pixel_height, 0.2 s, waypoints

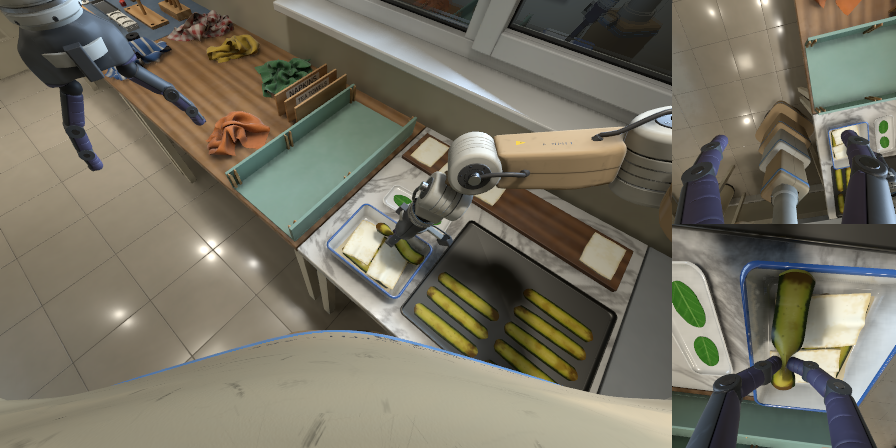R 147 590 306, -15 97 19, -63 6 -77, 4, tips 0 -10 146, 0 10 146. L -270 266 294, 0 100 0, 79 0 61, 126, tips 0 75 146, 0 -74 147. Base. Head 0 60. Camera 663, 0 87 50, 100 0 0

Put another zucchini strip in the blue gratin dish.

R381231047497501501496t500508496i500488495 L146137396500501500500 E500499
